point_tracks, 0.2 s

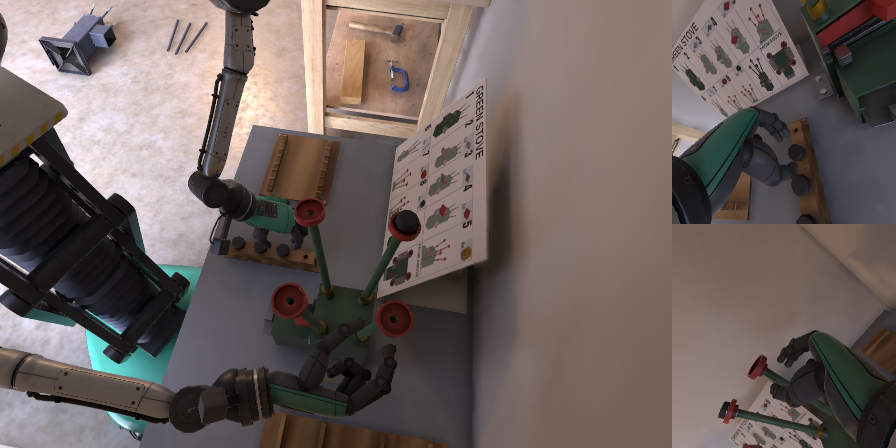R 44 147 538, 66 -68 33, 74 66 -13, 33, tips 15 23 125, 23 71 125, 6 72 125, -9 40 66, -21 39 60. L -116 40 903, -1 49 87, -100 7 -5, 40, tips 15 -19 124, 24 -75 125, 6 -74 125, -10 -41 66, -21 -39 59. Base. Camera 883, 2 -49 -87
0: (304.8, 418.6, 0.498)
1: (353.9, 325.1, 0.542)
2: (385.8, 354.5, 0.535)
3: (0.015, 0.023, 0.125)
4: (0.023, 0.071, 0.125)
5: (0.006, 0.072, 0.125)
6: (-0.009, 0.040, 0.066)
7: (-0.021, 0.039, 0.060)
10: (273.7, 213.0, 0.798)
11: (265.7, 243.2, 0.901)
12: (294.4, 241.1, 0.904)
13: (0.015, -0.019, 0.124)
14: (0.024, -0.075, 0.125)
15: (0.006, -0.074, 0.125)
16: (-0.010, -0.041, 0.066)
17: (-0.021, -0.039, 0.059)
base: (0.000, 0.000, 0.000)

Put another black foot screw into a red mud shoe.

0: (311.2, 413.1, 0.501)
1: (359.8, 320.6, 0.544)
2: (391.2, 349.6, 0.537)
10: (273.8, 216.5, 0.808)
11: (266.1, 245.5, 0.911)
12: (294.3, 243.4, 0.914)
17: (-0.022, -0.040, 0.059)
